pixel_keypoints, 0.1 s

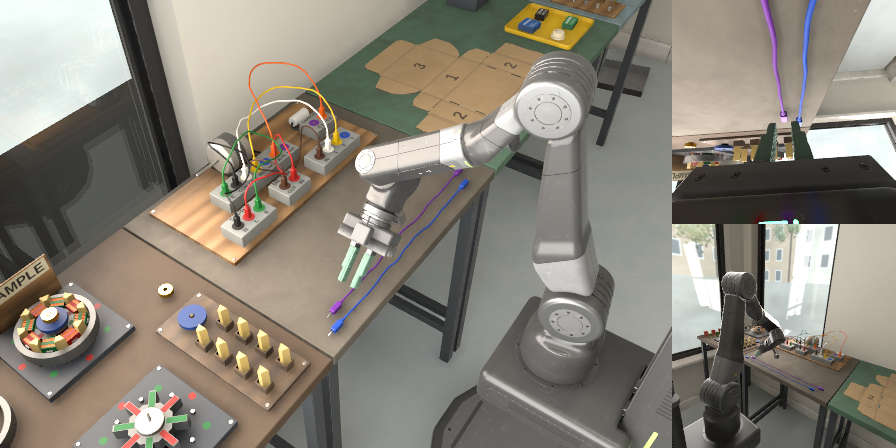R 28 108 1264, -40 91 11, 80 41 -43, 19. Base. Camera 1839, -3 -71 -71

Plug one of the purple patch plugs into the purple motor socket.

R536500500504576500520589499 B500500500
